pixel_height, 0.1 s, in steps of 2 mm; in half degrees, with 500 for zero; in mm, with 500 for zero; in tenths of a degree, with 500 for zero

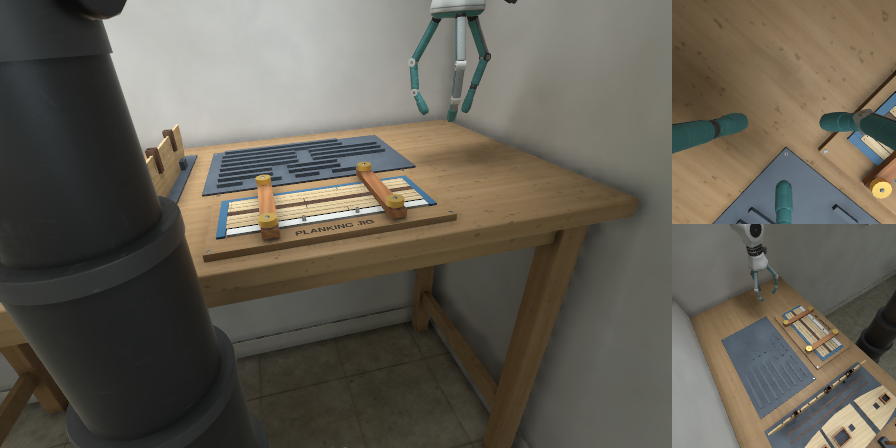R 193 132 638, 0 100 0, -91 0 -41, 69, tips 0 -41 199, 36 21 199, -36 20 199. Base. Camera 1070, -3 49 87, 100 6 0

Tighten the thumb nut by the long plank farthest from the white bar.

done
